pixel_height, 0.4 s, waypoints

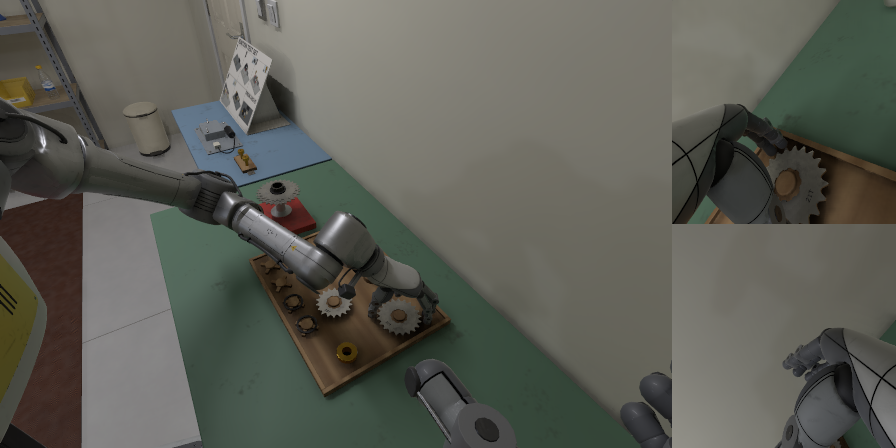R 93 146 68, -11 3 99, 95 31 10, 104, tips 9 -10 133, 25 112 135, 7 113 135, -11 113 131. L 112 627 451, 2 100 0, -100 2 2, 94, tips 10 4 134, 25 -106 135, 7 -106 135, -11 -43 71. Base. Camera 654, -2 64 77, 100 3 0

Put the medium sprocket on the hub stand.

R580390507500500500500 L399314027500500500486t501493500i500509500m500509501r500500500 B500500500
